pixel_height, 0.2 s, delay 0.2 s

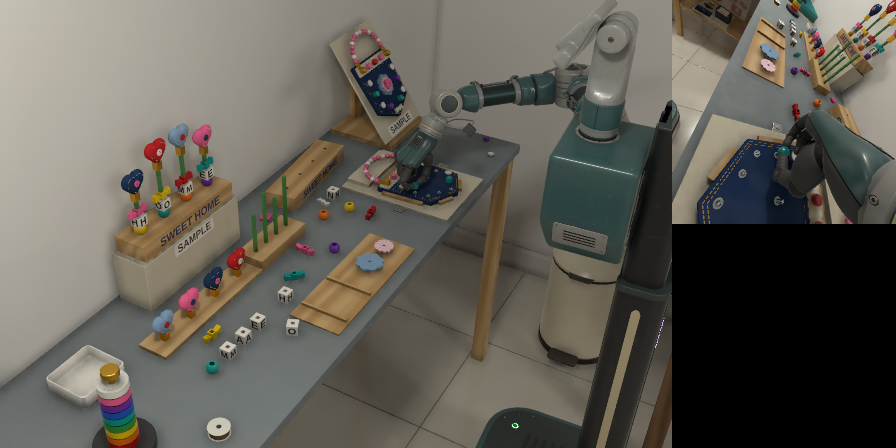R 195 1119 1765, 0 100 0, -77 0 -63, 4, tips 17 33 106, 18 60 108, 7 44 66, -10 41 59, -21 40 54. Base. Camera 1155, 0 57 82, 100 0 0

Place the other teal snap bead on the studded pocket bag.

R414191023500500500496t500502499i500497499m500500500r500500500l501500500 B500500500
